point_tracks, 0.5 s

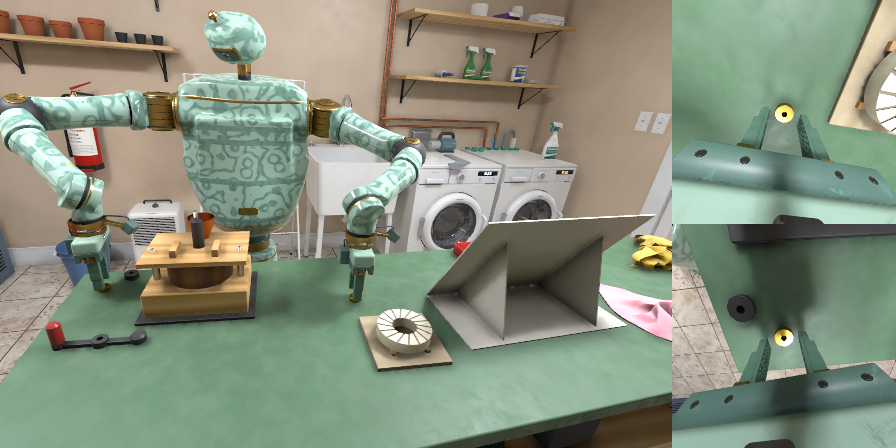R -543 128 799, -6 92 38, 35 38 -85, 40. L 46 156 823, -6 92 39, 13 39 -91, 40. Base. Camera 493, 6 -92 -39
0: (89.3, 231.0, 0.753)
1: (103.2, 271.8, 0.825)
2: (97.3, 285.2, 0.774)
10: (358.7, 243.3, 0.776)
11: (356.6, 295.9, 0.795)
12: (352.0, 281.6, 0.850)
base: (0.000, 0.000, 0.000)

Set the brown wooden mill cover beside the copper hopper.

0: (68.6, 200.6, 0.730)
1: (106.8, 242.5, 0.816)
2: (72.4, 261.6, 0.729)
10: (332.9, 217.1, 0.725)
11: (328.7, 272.8, 0.748)
12: (330.4, 261.6, 0.794)
